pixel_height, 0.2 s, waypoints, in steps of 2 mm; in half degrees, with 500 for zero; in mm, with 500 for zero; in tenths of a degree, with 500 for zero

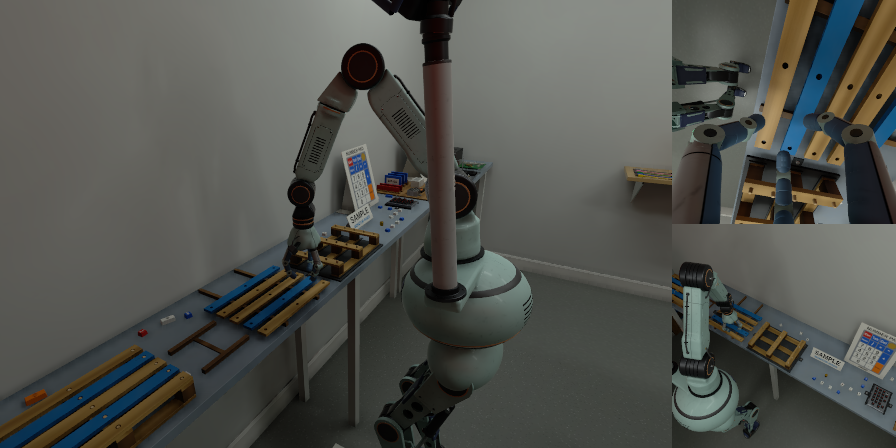R -100 551 1012, -1 100 0, -71 -1 70, 51, tips 0 -33 147, 29 17 147, -29 16 146. Base. Camera 1433, -1 37 93, 100 2 0

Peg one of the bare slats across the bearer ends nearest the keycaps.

R298282434499485500501i500500500m500500500 B500500500
